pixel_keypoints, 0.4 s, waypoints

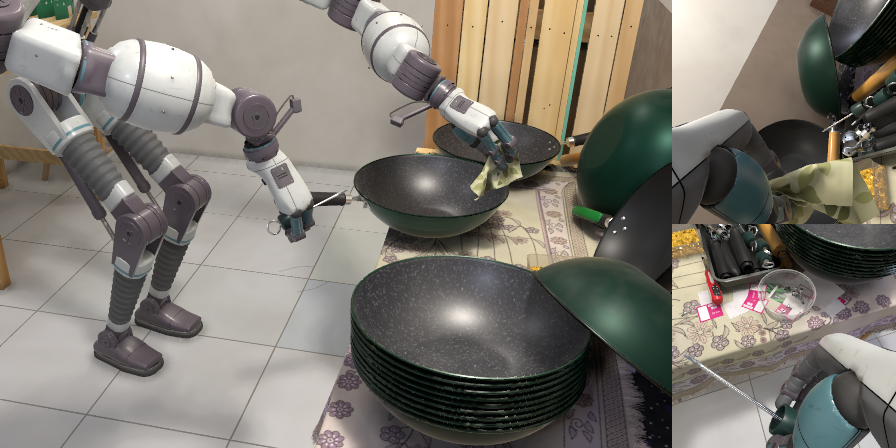R -91 -12 1442, -7 49 87, 54 75 -38, 28, tips 22 34 153, 29 82 154, 5 82 155. L 340 -131 1492, 63 69 37, -41 -11 90, 0, tips 18 -49 153, 29 -63 155, 5 -61 155. Base. Camera 1347, 2 -89 -46

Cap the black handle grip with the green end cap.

R414424530397452523400475529t501517496i500491497m501494497 L656402466676466479684466481t505480493i500514495m502507496
